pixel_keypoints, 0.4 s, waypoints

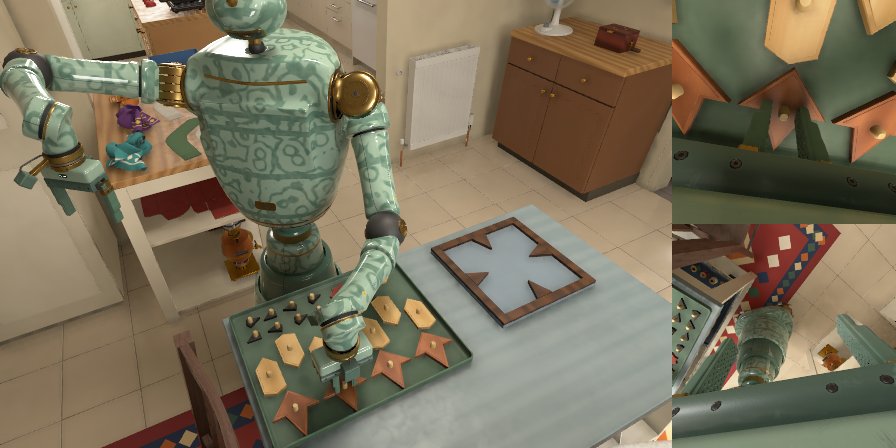R -511 -24 936, 4 78 63, -96 -13 23, 110. L 16 330 924, 4 77 64, 91 -30 30, 26. Base. Camera 1670, -5 -77 -63

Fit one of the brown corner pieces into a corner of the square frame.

R234408500284487500232476500 L505684499512732495503738503 B500500500
